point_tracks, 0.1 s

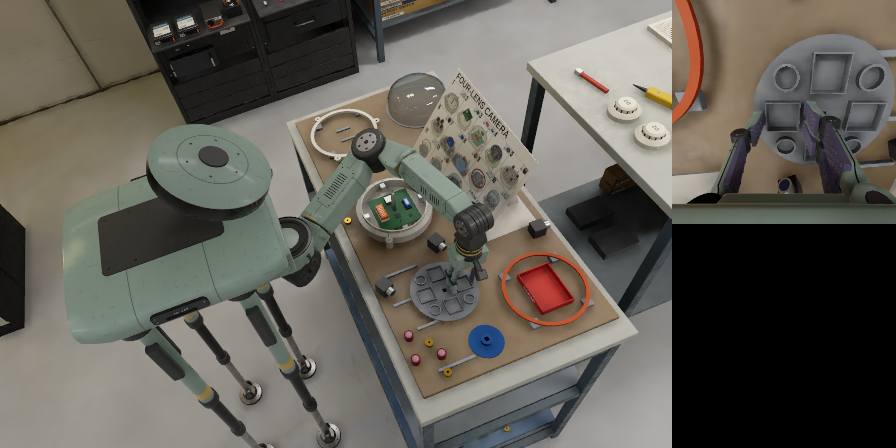R 334 148 1428, 8 62 78, -95 28 -12, 49. Base. Camera 1312, -14 -59 -80
0: (466.6, 252.7, 1.334)
1: (473.8, 275.3, 1.432)
2: (449.6, 282.9, 1.424)
base: (0.000, 0.000, 0.000)

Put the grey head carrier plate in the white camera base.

0: (466.3, 253.0, 1.337)
1: (473.6, 275.5, 1.435)
2: (449.4, 283.2, 1.427)
